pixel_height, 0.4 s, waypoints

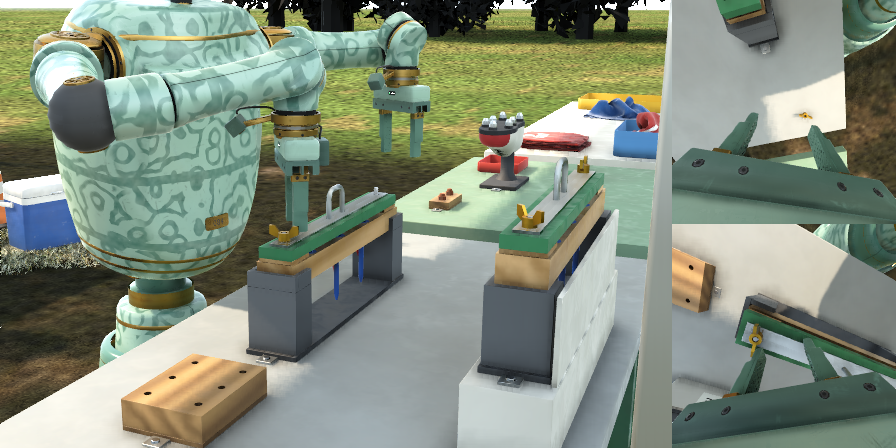R -57 301 1236, -1 100 1, -20 -1 98, 53. L 124 273 1684, 0 100 0, -63 0 77, 70. Base. Camera 486, 0 24 97, 100 0 0

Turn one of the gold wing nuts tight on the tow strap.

R261220185500492499501 L399147213 B500500500
